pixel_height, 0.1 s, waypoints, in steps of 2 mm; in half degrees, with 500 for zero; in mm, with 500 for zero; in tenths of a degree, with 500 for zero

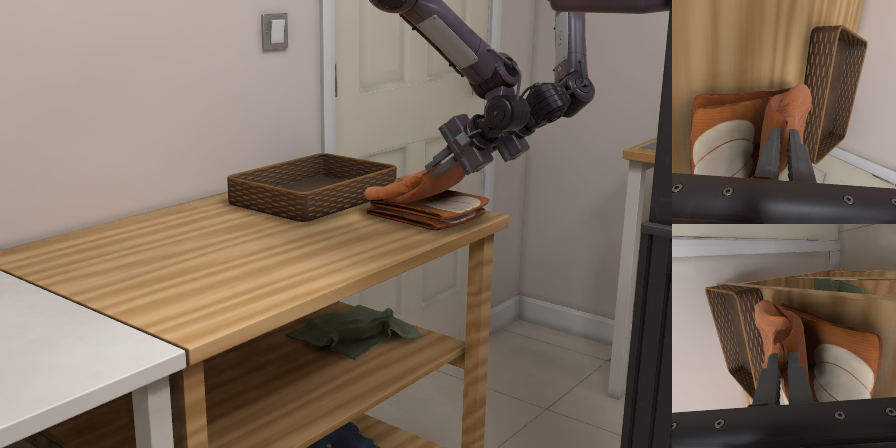R 290 396 1817, -65 63 43, 48 78 -41, 7. L 199 396 1709, -59 63 50, -48 -77 41, 7. Base. Camera 1341, 0 29 96, 100 1 0

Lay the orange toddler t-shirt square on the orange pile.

R472160469500500500499 L435172469500500500501 B500500500
